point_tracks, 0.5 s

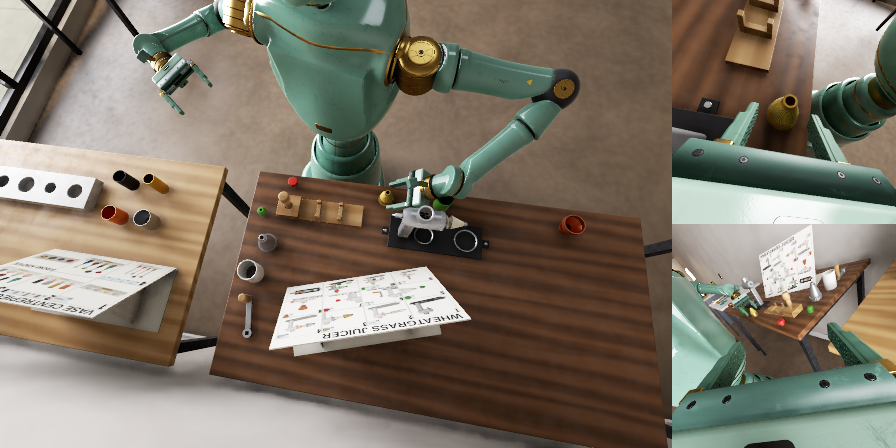R -431 -386 948, 68 73 -7, -73 68 5, 110. L 175 -87 972, -66 11 74, 16 -95 28, 66. Base. Camera 949, -5 -29 -96
0: (167.3, 68.1, 0.956)
1: (208.0, 80.6, 0.944)
2: (177.7, 110.7, 0.951)
10: (425.2, 187.8, 0.883)
11: (392.9, 182.4, 0.984)
12: (389.9, 208.0, 0.960)
base: (0.000, 0.000, 0.000)

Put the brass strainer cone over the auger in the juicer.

0: (167.3, 68.1, 0.956)
1: (208.0, 80.5, 0.944)
2: (177.7, 110.7, 0.951)
10: (418.5, 189.1, 0.900)
11: (387.4, 183.9, 1.001)
12: (384.4, 209.0, 0.977)
